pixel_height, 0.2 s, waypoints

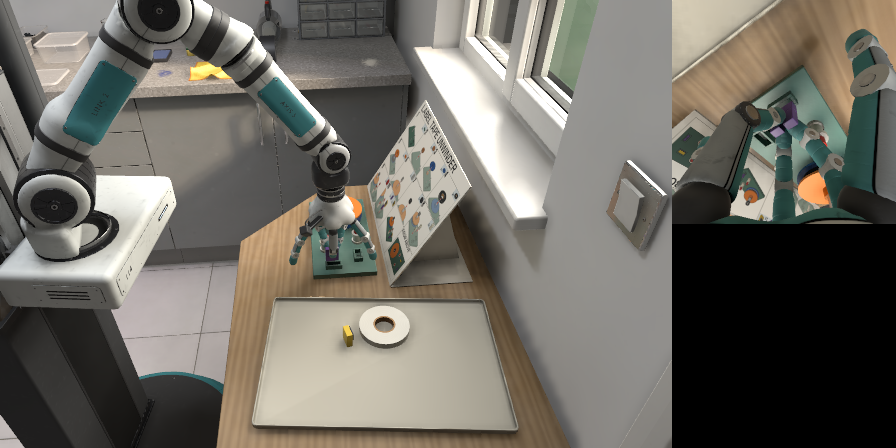R -24 749 892, 0 100 0, -8 0 100, 6, tips 0 -11 146, 89 -29 145, 6 9 146, -7 10 146, -89 -29 145. Base. Camera 820, -1 60 80, 100 2 0

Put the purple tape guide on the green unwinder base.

R332248071500501500494t500515491i500500500m491488491r508489492l500500500 B500500500
